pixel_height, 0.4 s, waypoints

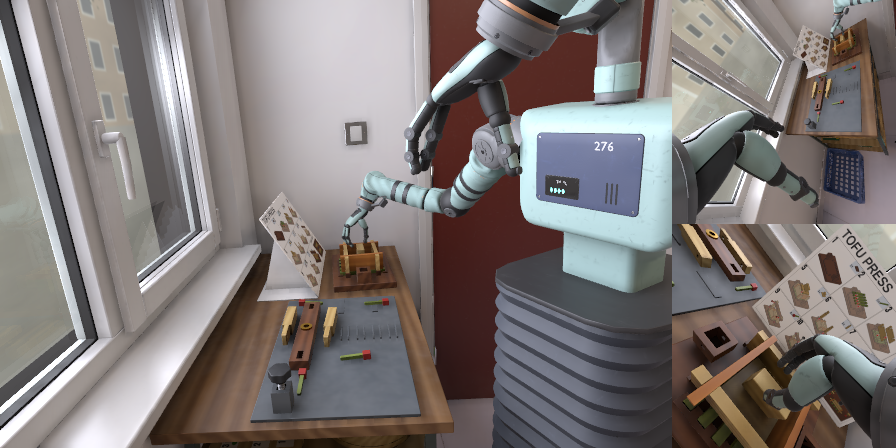R 42 437 1334, 14 99 -2, -97 13 -19, 34, tips 13 16 104, 18 63 105, 3 63 105. L 124 63 418, 0 100 0, 72 0 -70, 81, tips 13 10 103, 18 -89 104, 3 -90 105. Base. Camera 557, -2 27 96, 100 8 0

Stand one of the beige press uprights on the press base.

R355242130495446499501t500500500i500500500m500500500 L461164494 B500500500
